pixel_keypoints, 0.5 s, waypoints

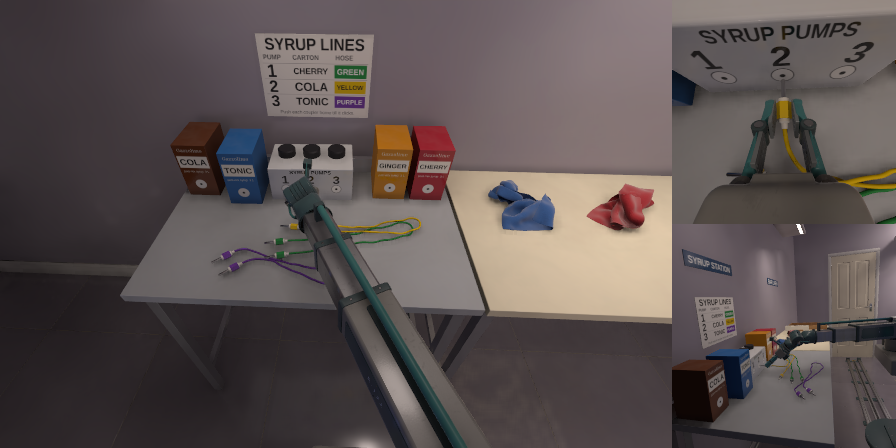R -84 -87 1007, 1 -6 100, 100 2 -1, 19. Base. Head 2 44. Camera 1523, 0 -72 -70

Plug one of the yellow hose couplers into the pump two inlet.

R470448524471451521477451521 B500500500 E500500
